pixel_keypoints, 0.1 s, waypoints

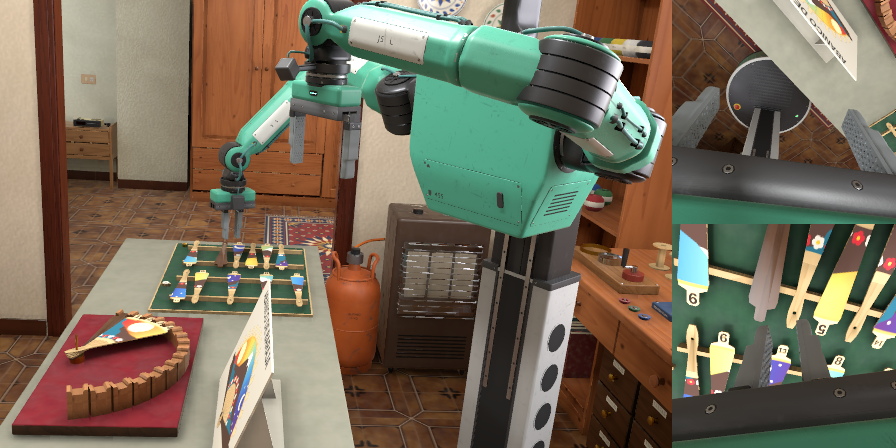R -280 26 1905, -8 96 27, 87 -7 49, 23. L -23 -95 1100, -7 96 27, -66 -25 70, 110. Base. Camera 672, 7 -96 -27

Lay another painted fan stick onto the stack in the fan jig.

R407442527397505529413505525 L489290500458396500513420500 B500500500
